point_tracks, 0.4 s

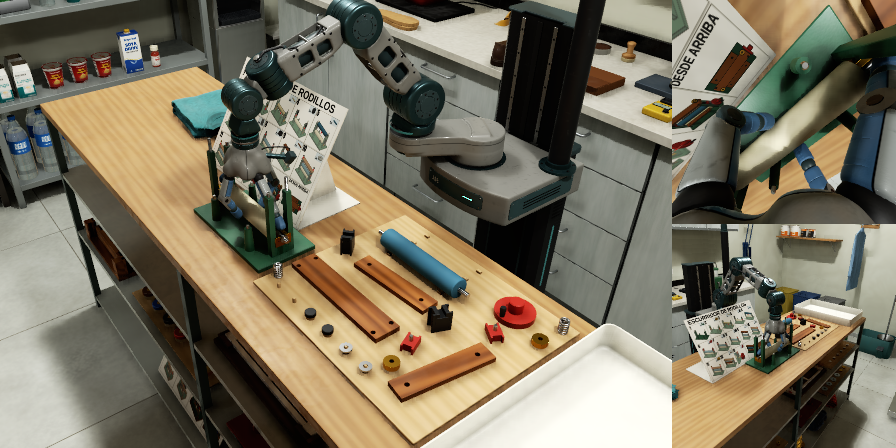R -194 -41 1491, 0 82 57, -80 34 -50, 44, tips 0 -30 156, 126 0 136, 0 33 158, -123 0 139. Base. Camera 875, 0 -83 -56
0: (246.0, 158.8, 1.423)
1: (261.7, 200.7, 1.507)
2: (237.6, 209.8, 1.475)
3: (0.000, -0.030, 0.156)
4: (0.126, 0.000, 0.136)
5: (0.000, 0.033, 0.158)
6: (-0.123, 0.000, 0.139)
base: (0.000, 0.000, 0.000)

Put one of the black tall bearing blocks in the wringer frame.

0: (245.9, 158.0, 1.422)
1: (264.4, 199.1, 1.510)
2: (234.8, 210.2, 1.471)
3: (0.000, -0.038, 0.157)
4: (0.125, 0.000, 0.137)
5: (0.000, 0.039, 0.157)
6: (-0.124, 0.000, 0.138)
